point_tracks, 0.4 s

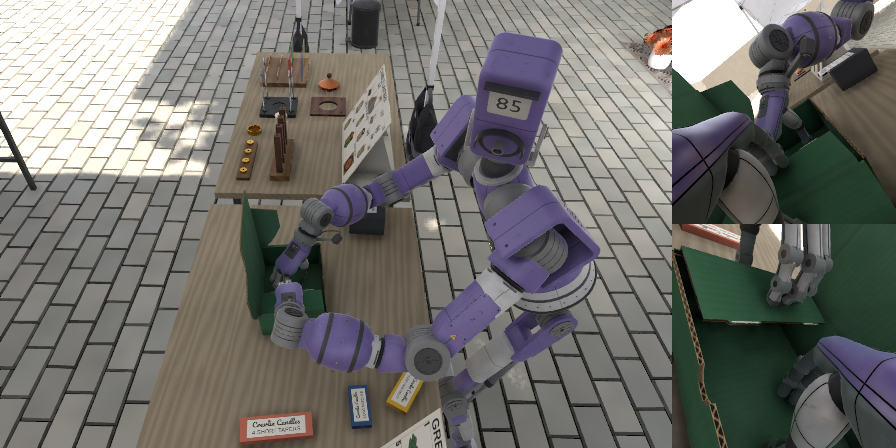R -119 172 1433, -2 74 67, -71 46 -53, 45, tips 14 15 124, 20 76 125, 4 75 125, -13 77 122. L -105 213 1296, -6 45 89, 11 89 -44, 58, tips 15 -10 125, 21 -84 125, 4 -83 125, -12 -84 122. Base. Camera 1108, 1 -74 -67
0: (291.1, 254.6, 1.352)
1: (301.4, 278.3, 1.451)
2: (283.9, 290.5, 1.416)
3: (0.014, 0.015, 0.124)
4: (0.020, 0.076, 0.125)
5: (0.004, 0.075, 0.125)
6: (-0.013, 0.077, 0.122)
10: (292.7, 291.1, 1.189)
11: (294.7, 321.8, 1.278)
12: (292.4, 292.3, 1.313)
13: (0.015, -0.010, 0.125)
14: (0.021, -0.084, 0.125)
15: (0.004, -0.083, 0.125)
16: (-0.012, -0.084, 0.122)
base: (0.000, 0.000, 0.000)

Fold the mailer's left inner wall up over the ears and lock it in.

0: (292.0, 258.4, 1.364)
1: (300.4, 283.0, 1.458)
2: (287.2, 292.4, 1.432)
3: (0.015, 0.021, 0.124)
4: (0.021, 0.074, 0.125)
10: (288.7, 283.9, 1.221)
11: (291.5, 321.9, 1.289)
12: (290.0, 301.8, 1.330)
13: (0.015, -0.021, 0.124)
14: (0.021, -0.076, 0.125)
15: (0.004, -0.079, 0.125)
16: (-0.012, -0.076, 0.122)
